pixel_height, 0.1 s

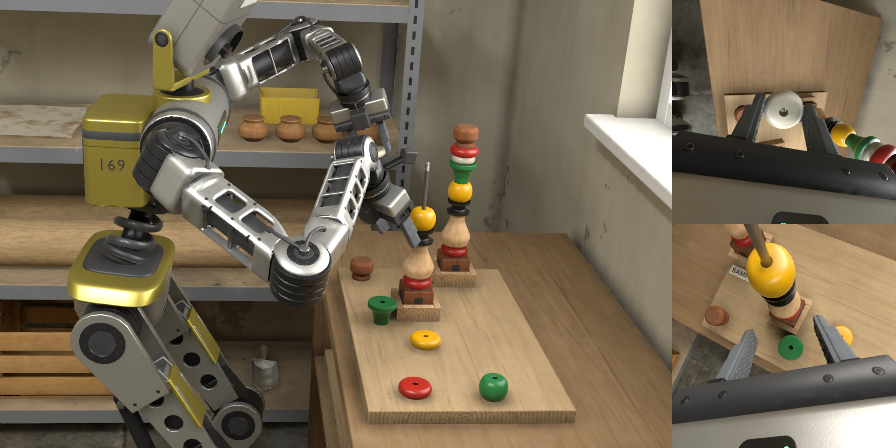R 149 719 1755, 42 82 38, 68 0 -73, 68. L 110 651 2027, 35 91 24, 94 -34 -8, 44. Base. Camera 921, 2 37 93, 100 -5 0

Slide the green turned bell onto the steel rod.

R387258155502500499500 L373149270500500500490 B500500500
